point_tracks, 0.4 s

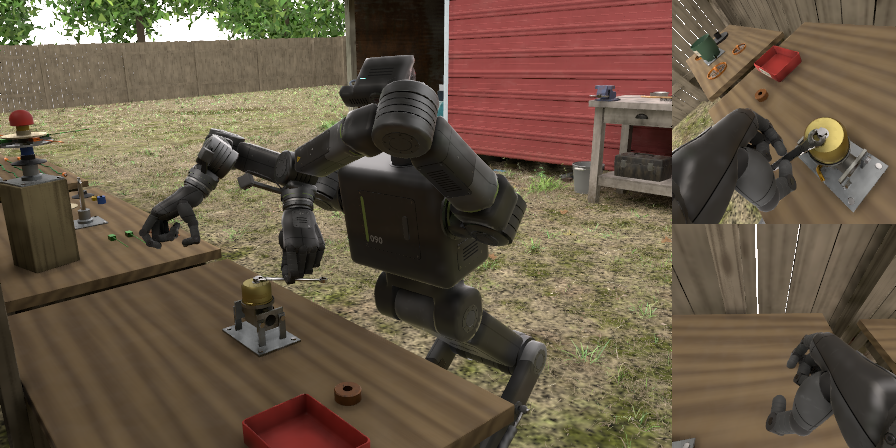R -333 53 1228, 12 97 -20, -98 9 -16, 24, tips 17 20 106, 16 74 107, 6 43 74, -10 40 66, -21 40 59. L -90 110 1133, -15 96 25, -28 -28 92, 1, tips 17 -34 107, 19 -55 108, 7 -44 64, -10 -42 57, -22 -41 52. Base. Camera 1378, -4 -96 -28
0: (167.7, 192.3, 1.252)
1: (182.5, 248.0, 1.232)
2: (160.3, 250.0, 1.225)
3: (0.017, 0.020, 0.106)
4: (0.016, 0.074, 0.107)
5: (0.006, 0.043, 0.074)
6: (-0.010, 0.040, 0.066)
7: (-0.021, 0.040, 0.059)
10: (295.2, 220.4, 1.103)
11: (285.8, 279.6, 1.142)
12: (288.1, 283.7, 1.123)
13: (0.017, -0.034, 0.107)
14: (0.019, -0.055, 0.108)
15: (0.007, -0.044, 0.064)
16: (-0.010, -0.042, 0.057)
17: (-0.022, -0.041, 0.052)
base: (0.000, 0.000, 0.000)

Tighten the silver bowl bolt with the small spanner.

0: (167.7, 192.3, 1.252)
1: (182.6, 248.0, 1.232)
2: (160.3, 250.0, 1.225)
3: (0.016, 0.020, 0.107)
4: (0.017, 0.074, 0.107)
7: (-0.022, 0.040, 0.058)
10: (288.1, 219.2, 1.097)
11: (283.0, 278.7, 1.139)
12: (285.2, 282.7, 1.120)
13: (0.017, -0.038, 0.105)
14: (0.020, -0.051, 0.105)
15: (0.007, -0.045, 0.064)
17: (-0.021, -0.041, 0.052)
